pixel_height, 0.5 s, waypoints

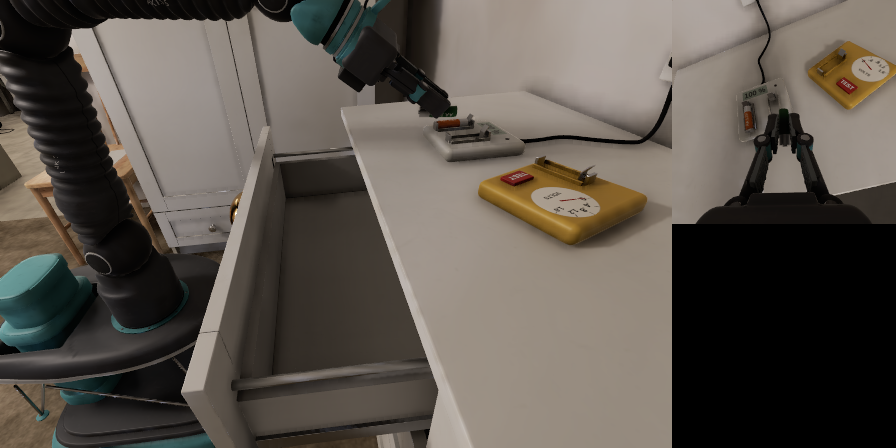R 126 119 454, 79 61 2, -12 20 -97, 13. Camera 409, -4 57 82, 100 6 0

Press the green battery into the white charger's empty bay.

R463101279479481479488
